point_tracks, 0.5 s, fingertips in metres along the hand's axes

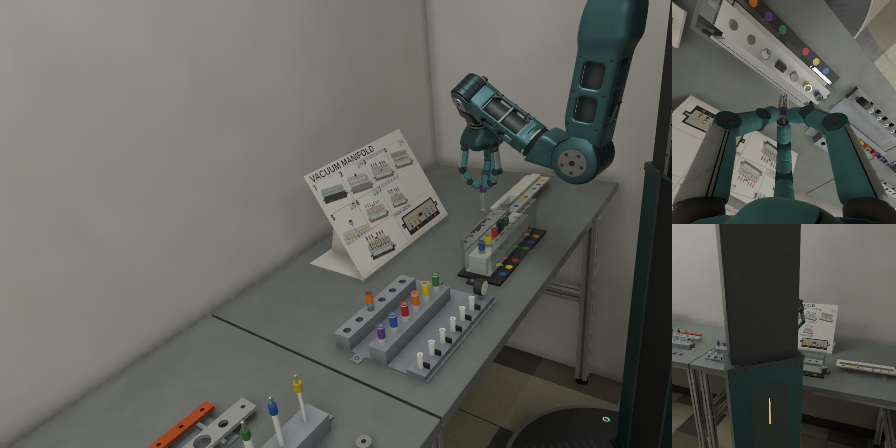R 355 -99 1237, 14 90 40, -52 41 -75, 11, tips 0 -15 151, 11 6 150, -12 7 150. Base. Camera 674, -15 -90 -41
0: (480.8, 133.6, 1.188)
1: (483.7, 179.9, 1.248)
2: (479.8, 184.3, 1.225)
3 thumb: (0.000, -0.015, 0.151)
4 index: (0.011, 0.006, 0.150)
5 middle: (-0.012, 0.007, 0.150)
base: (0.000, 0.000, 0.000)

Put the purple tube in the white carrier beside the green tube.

0: (509.3, 130.4, 1.242)
1: (511.4, 175.3, 1.298)
2: (508.2, 178.1, 1.285)
3 thumb: (0.000, -0.005, 0.146)
4 index: (0.001, -0.002, 0.144)
5 middle: (-0.002, -0.002, 0.143)
